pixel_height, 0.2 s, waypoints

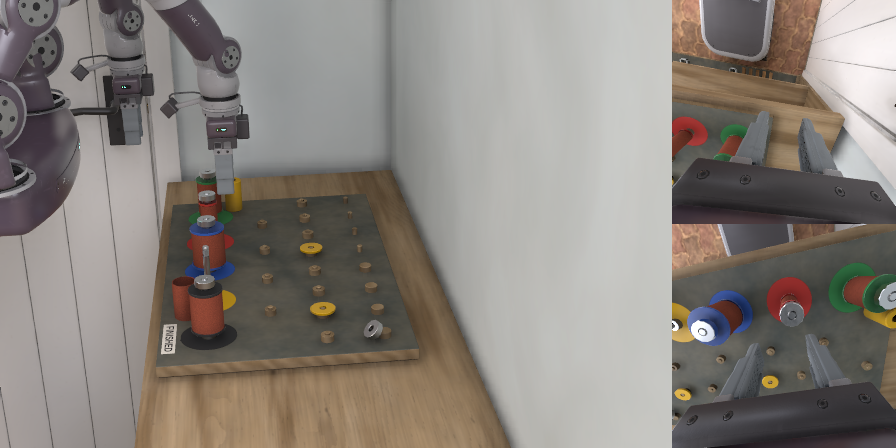R -206 655 1735, 0 100 0, -10 0 100, 53. L -399 635 1940, 0 100 1, -10 -1 100, 38. Base. Camera 798, -1 39 92, 100 2 0

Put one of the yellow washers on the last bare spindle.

R255183142500500500500 L134134163500500500500 B500500500
